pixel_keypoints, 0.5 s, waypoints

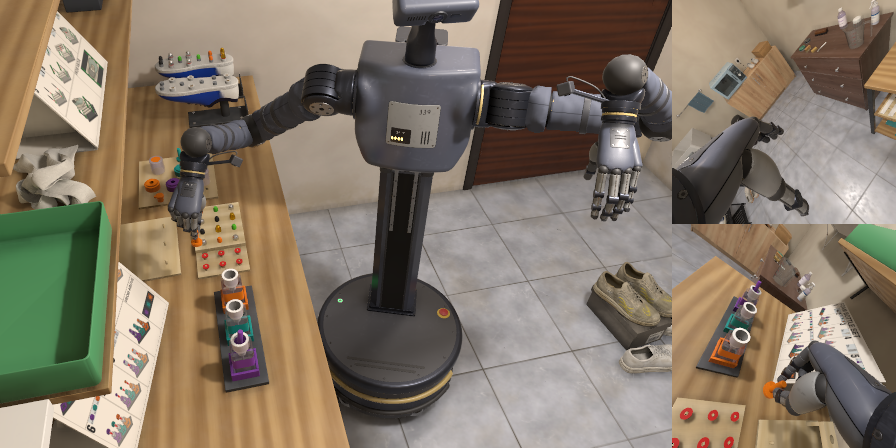R -349 21 1457, -9 78 62, -9 62 -78, 1, tips 15 34 124, 16 56 125, 7 45 62, -10 43 56, -22 42 51. L 492 -58 1123, -1 74 68, 15 -67 73, 96, tips 15 12 123, 21 -106 124, 4 -106 125, -13 -107 122, -28 -104 102. Base. Camera 1184, 1 -74 -68

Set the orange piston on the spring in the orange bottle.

R372492450380548452378554455t502513496i502487495m500500500r500500500l500500500 L775375500 B500500500
